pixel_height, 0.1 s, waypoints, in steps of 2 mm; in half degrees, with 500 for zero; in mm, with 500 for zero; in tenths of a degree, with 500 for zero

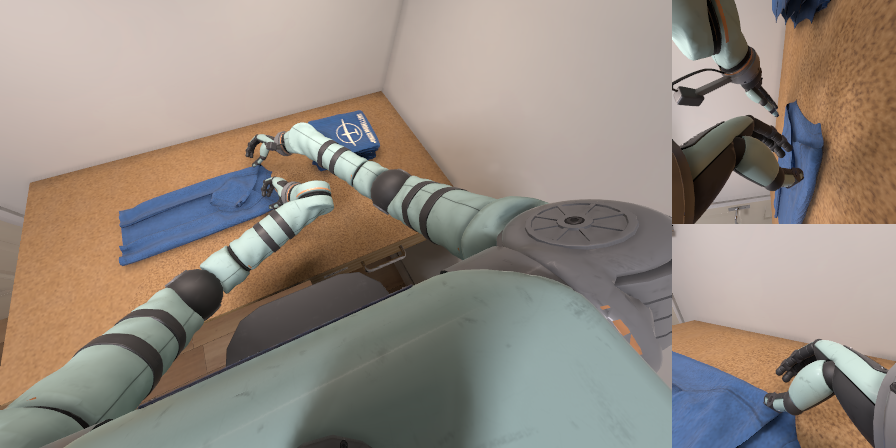R -241 549 471, -66 67 -34, -51 -6 86, 26, tips 13 20 105, 18 59 106, 4 59 105. L -171 551 327, -62 78 -11, 38 17 -91, 25, tips 13 -21 105, 18 -58 105, 4 -59 105. Base. Camera 1397, 3 91 42, 100 -3 0

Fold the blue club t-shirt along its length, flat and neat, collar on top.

R251160420499500503499t500500500m500499500 L270200420500500503499t500501500m500501501 B500500500
